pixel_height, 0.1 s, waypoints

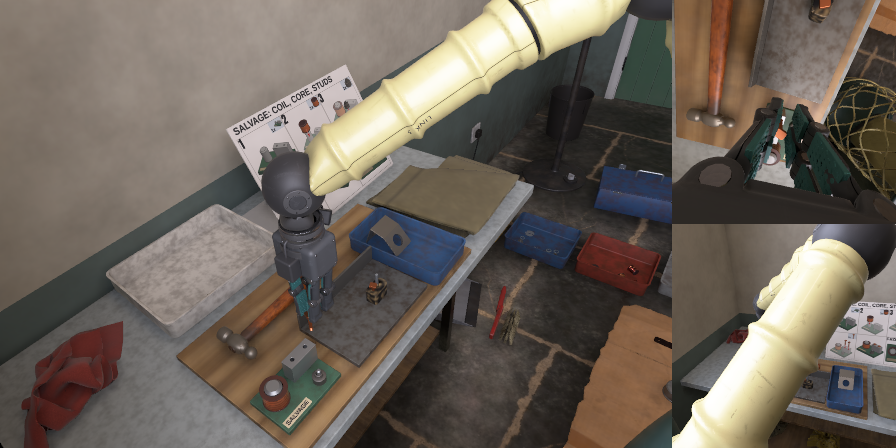R -80 573 518, 1 100 1, 78 0 -62, 15. Camera 718, -5 62 78, 100 8 0

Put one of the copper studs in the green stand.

R294322136499499500485
